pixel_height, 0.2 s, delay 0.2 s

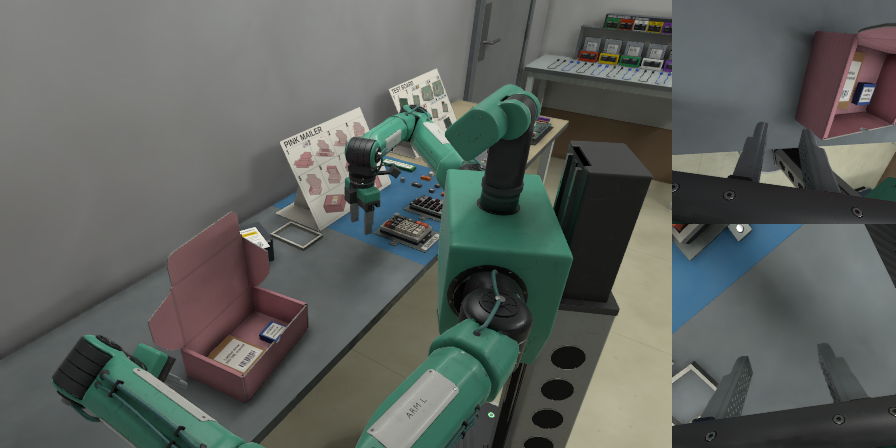R 66 686 1136, 0 100 0, 45 0 -89, 63. L -283 685 565, 25 84 48, 38 -55 74, 30. Base. Camera 812, 0 52 86, 100 0 0

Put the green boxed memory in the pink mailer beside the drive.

R371205126500518499500 L172393128 B500500500
